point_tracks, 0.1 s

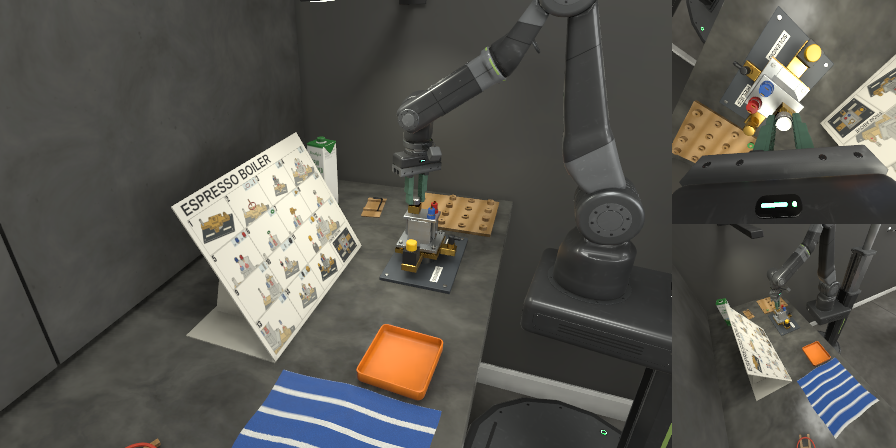R 200 -66 1162, 4 89 46, -93 20 -30, 23. Base. Camera 664, -4 -88 -46
0: (416.3, 151.2, 1.107)
1: (421.8, 195.3, 1.169)
2: (406.7, 198.4, 1.155)
base: (0.000, 0.000, 0.000)

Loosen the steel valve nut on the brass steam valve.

0: (416.4, 151.2, 1.105)
1: (416.5, 195.3, 1.168)
2: (412.2, 198.1, 1.155)
